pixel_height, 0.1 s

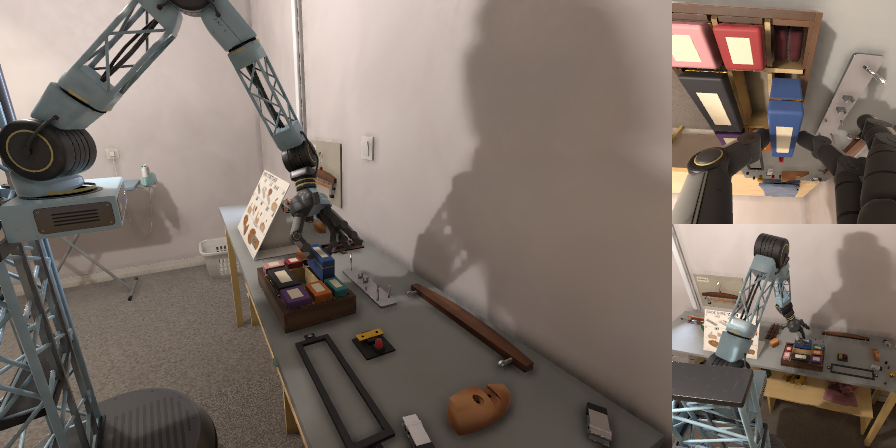R -52 339 841, 20 89 -40, 90 0 44, 33, tips 0 -30 176, 30 102 173, 0 26 178, -30 112 168. Camera 463, 0 30 95, 100 2 0

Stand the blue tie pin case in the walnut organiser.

R319251119500500500485t500505499i500499501m500493498r500499501
